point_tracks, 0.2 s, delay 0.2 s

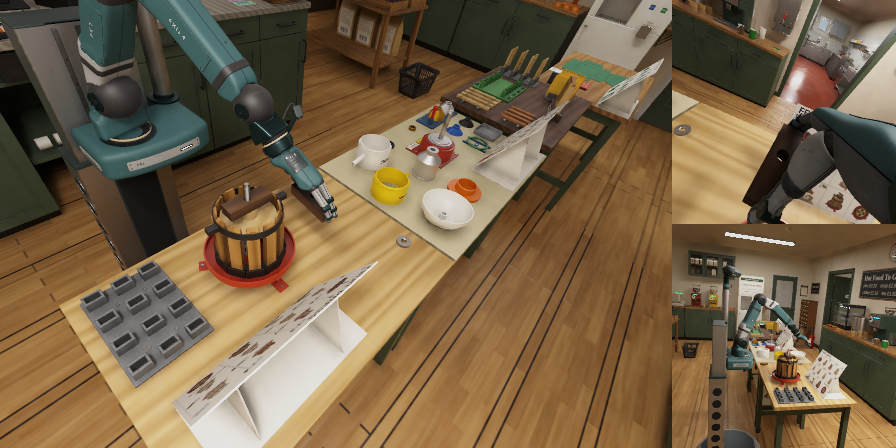R -50 -57 775, 12 54 83, 63 60 -48, 96, tips 15 -20 119, 21 112 120, 4 111 122. Base. Camera 1585, 13 -69 -71
0: (302.6, 161.5, 0.675)
1: (298.3, 183.9, 0.803)
2: (329.0, 212.8, 0.747)
3: (0.015, -0.020, 0.119)
4: (0.021, 0.112, 0.120)
5: (0.004, 0.111, 0.122)
base: (0.000, 0.000, 0.000)

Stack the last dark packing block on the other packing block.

0: (250.3, 134.7, 0.657)
1: (256.4, 161.7, 0.786)
2: (281.1, 191.3, 0.726)
3: (0.014, -0.006, 0.123)
4: (0.021, 0.097, 0.125)
5: (0.004, 0.103, 0.124)
